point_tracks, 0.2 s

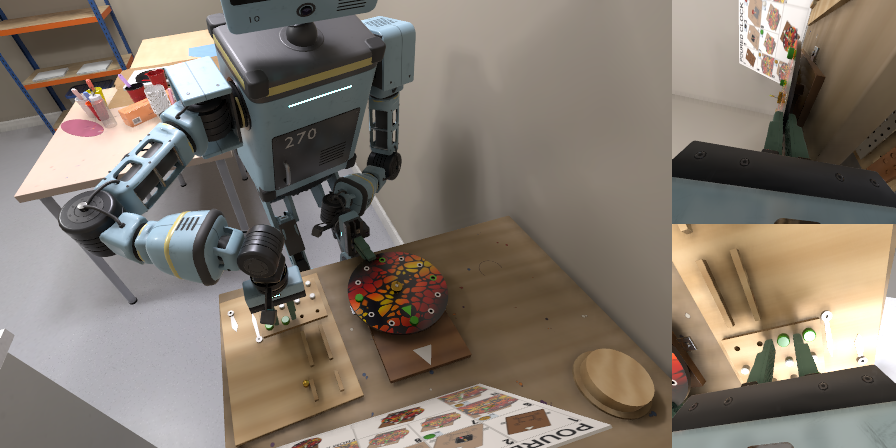R -112 197 745, 8 72 69, -94 28 -17, 27. L 83 83 848, 44 59 -67, 7 72 69, 6. Base. Camera 685, -8 -72 -69
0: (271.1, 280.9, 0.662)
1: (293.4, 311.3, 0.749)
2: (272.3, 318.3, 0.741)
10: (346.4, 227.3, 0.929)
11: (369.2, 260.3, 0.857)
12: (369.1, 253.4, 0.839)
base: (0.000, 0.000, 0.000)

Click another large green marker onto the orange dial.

0: (272.2, 283.2, 0.667)
1: (294.2, 313.2, 0.754)
2: (273.3, 320.2, 0.746)
10: (346.4, 227.4, 0.929)
11: (369.1, 259.8, 0.856)
12: (369.2, 254.4, 0.842)
